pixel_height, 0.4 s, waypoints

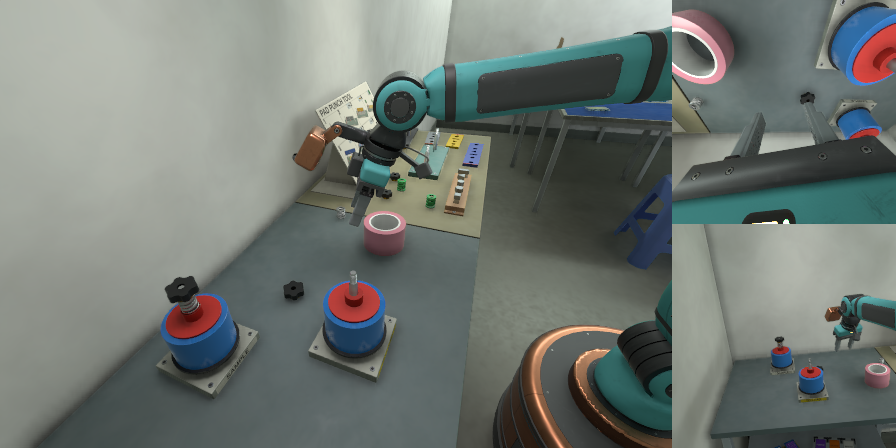R 26 338 538, -33 94 3, -10 0 -99, 56. Camera 527, -3 56 83, 100 5 0

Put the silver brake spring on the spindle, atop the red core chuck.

R348199123501518501500
